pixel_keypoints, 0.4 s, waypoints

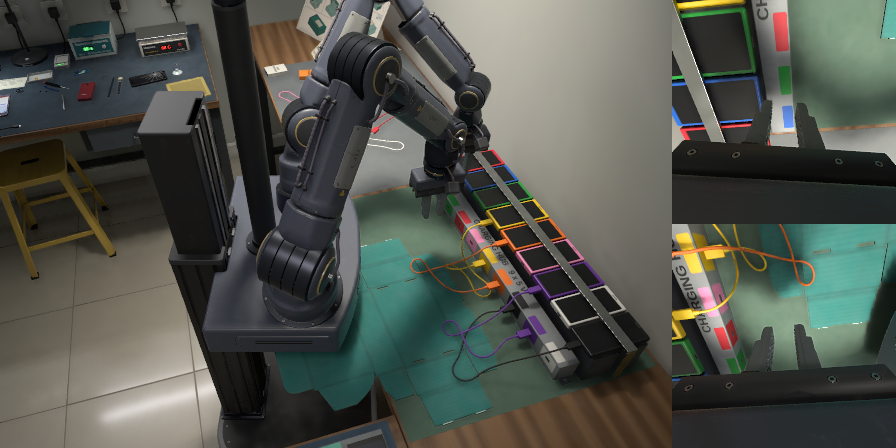R 223 -30 1230, 2 71 71, -97 19 -16, 23. L 305 -133 1333, 1 71 71, -99 9 -7, 26. Base. Camera 998, -2 -70 -71

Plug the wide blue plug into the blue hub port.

R601419499 L627361499 B498512506
